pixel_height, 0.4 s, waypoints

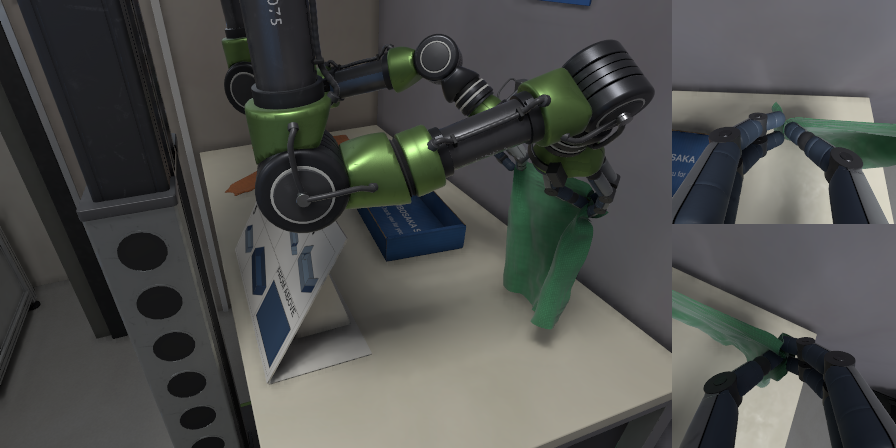R 370 337 576, 58 79 19, 66 -32 -68, 0, tips 0 -8 145, 12 3 146, -12 4 146. L 318 341 739, 59 79 17, 27 1 -96, 0, tips 0 9 146, 12 -8 147, -12 -6 147. Base. Camera 625, -2 53 85, 100 4 0

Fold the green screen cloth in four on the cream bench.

R595202283t500513494i500491496m500490495 L522158285500500500501t500483492i500513494m500512495 B500500500
